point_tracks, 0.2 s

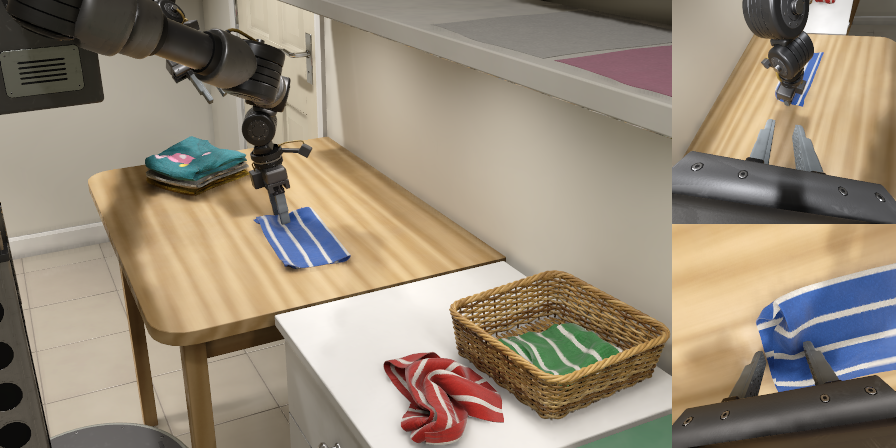R -123 -23 1729, 19 89 41, 33 33 -88, 53. L -272 -294 1752, 57 81 -10, -79 52 -32, 26. Camera 691, -2 -91 -40
0: (268.0, 162.9, 1.680)
1: (275.7, 207.6, 1.761)
2: (284.5, 218.1, 1.697)
10: (185.2, 51.0, 1.763)
11: (206.0, 97.8, 1.744)
12: (223.1, 88.4, 1.759)

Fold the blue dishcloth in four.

0: (268.2, 163.7, 1.680)
1: (276.7, 209.3, 1.755)
2: (283.8, 217.9, 1.702)
10: (185.2, 50.9, 1.763)
11: (206.0, 97.8, 1.744)
12: (223.1, 88.3, 1.759)
